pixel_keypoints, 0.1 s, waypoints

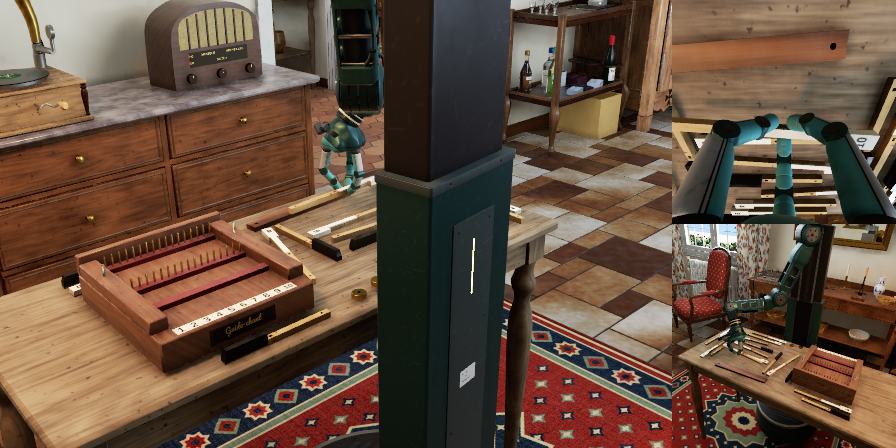R 21 -90 1739, 3 92 40, 99 -9 14, 16, tips 0 -16 152, 11 6 152, -17 10 153. Base. Camera 680, -3 -92 -40

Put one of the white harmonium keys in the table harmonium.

R506367500503441501512440500t500500500i498499499m501499499 B500500500
